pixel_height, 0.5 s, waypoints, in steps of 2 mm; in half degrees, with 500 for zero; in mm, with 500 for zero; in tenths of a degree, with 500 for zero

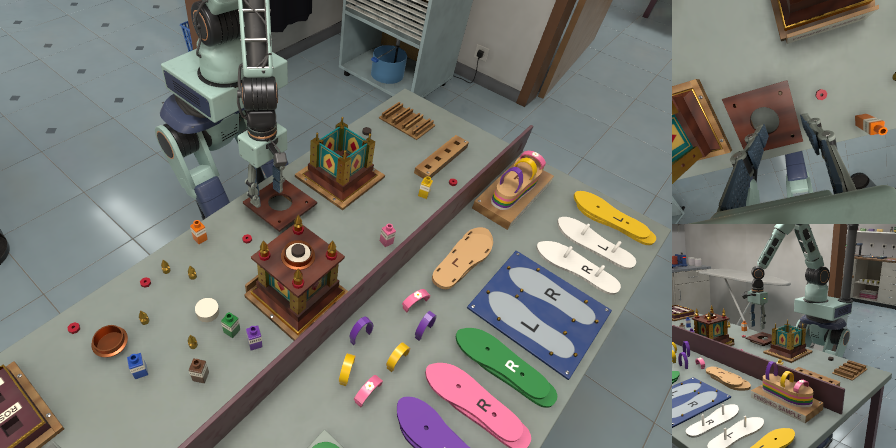R -118 873 865, 0 100 0, -68 1 -74, 60. Base. Camera 1746, 4 75 66, 100 -6 0

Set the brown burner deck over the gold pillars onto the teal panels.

R263196430499500500500 B500500500
